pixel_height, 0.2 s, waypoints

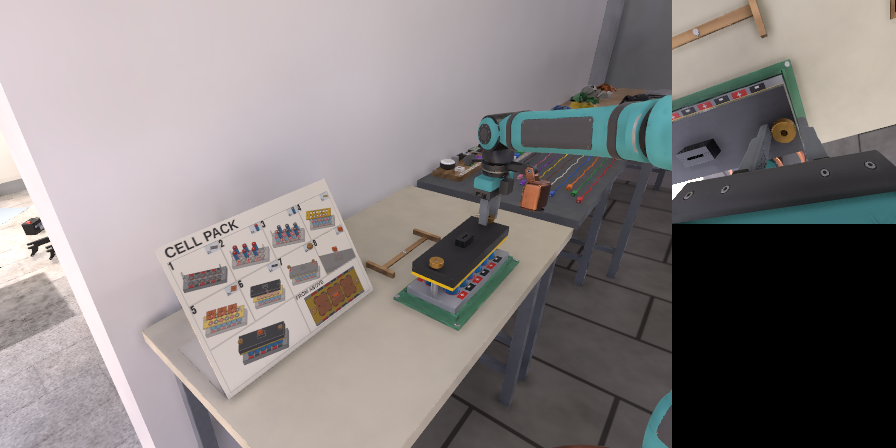R 373 477 914, 0 100 1, 74 0 67, 38. Base. Camera 605, -2 46 89, 100 5 0

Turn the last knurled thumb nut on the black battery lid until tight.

R487216129500387501501 B500500500
